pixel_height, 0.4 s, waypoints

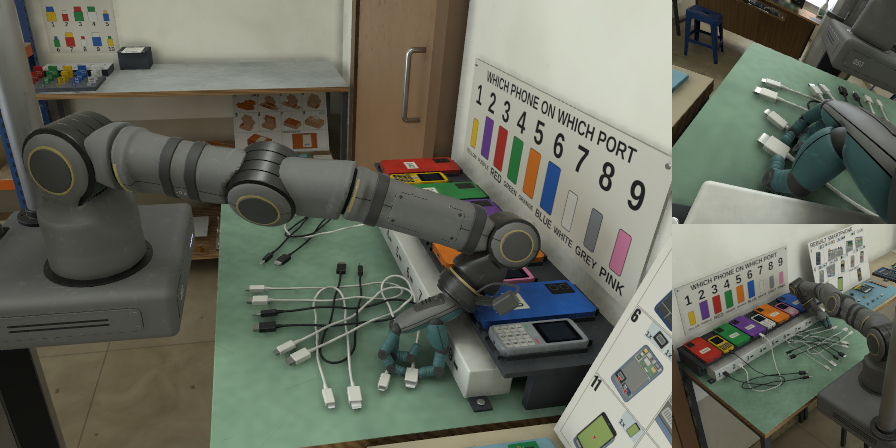R 105 504 535, -5 93 -37, -99 0 14, 7, tips 15 25 90, 15 53 92, 5 37 62. Base. Camera 502, 1 46 89, 100 -1 0

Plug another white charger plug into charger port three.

R411377000500500500497t500501499i501495498m500500498 B500500500
